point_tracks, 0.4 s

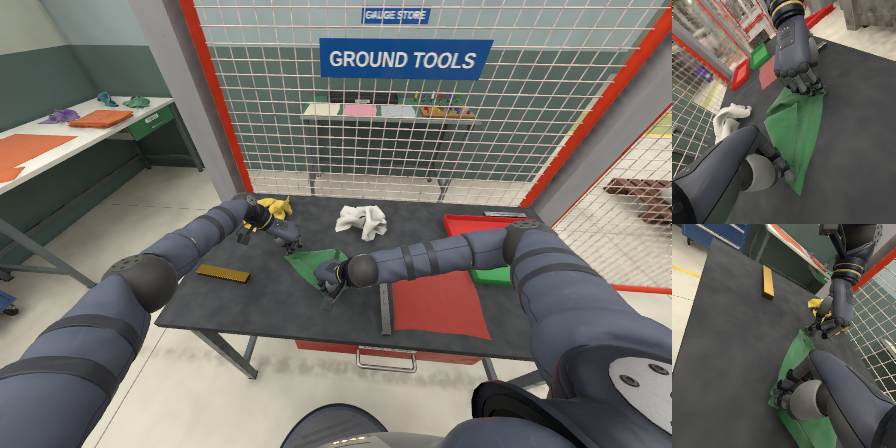R -27 198 670, 0 70 71, -75 -47 46, 0, tips 14 41 125, 22 51 126, 4 49 126, -13 47 122, -28 49 109. L -151 96 751, 0 70 71, -100 1 -1, 0, tips 8 -55 120, 19 -37 120, 6 -49 68, -10 -43 56, -22 -42 51. Base. Head -15 45. Camera 1480, 0 -71 -71
0: (325.0, 266.5, 0.585)
1: (328.6, 291.2, 0.666)
2: (323.7, 287.1, 0.675)
3: (0.014, 0.041, 0.125)
4: (0.022, 0.051, 0.126)
5: (0.004, 0.049, 0.126)
6: (-0.013, 0.047, 0.122)
7: (-0.028, 0.049, 0.109)
10: (284.2, 226.9, 0.666)
11: (287.0, 251.6, 0.751)
12: (293.0, 251.6, 0.752)
13: (0.008, -0.055, 0.120)
14: (0.019, -0.037, 0.120)
15: (0.006, -0.049, 0.068)
16: (-0.010, -0.043, 0.056)
17: (-0.022, -0.042, 0.051)
base: (0.000, 0.000, 0.000)
head: (-0.260, 0.786)

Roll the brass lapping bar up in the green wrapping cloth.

0: (325.2, 266.9, 0.587)
1: (328.8, 291.5, 0.667)
2: (323.9, 287.5, 0.676)
3: (0.020, 0.077, 0.105)
4: (0.019, 0.029, 0.116)
5: (0.005, 0.037, 0.120)
7: (-0.027, 0.049, 0.109)
10: (277.7, 224.2, 0.649)
11: (281.4, 250.5, 0.732)
12: (287.6, 249.3, 0.736)
13: (0.017, -0.066, 0.114)
14: (0.021, -0.030, 0.116)
15: (0.006, -0.048, 0.066)
16: (-0.011, -0.043, 0.055)
17: (-0.022, -0.042, 0.050)
head: (-0.259, 0.787)
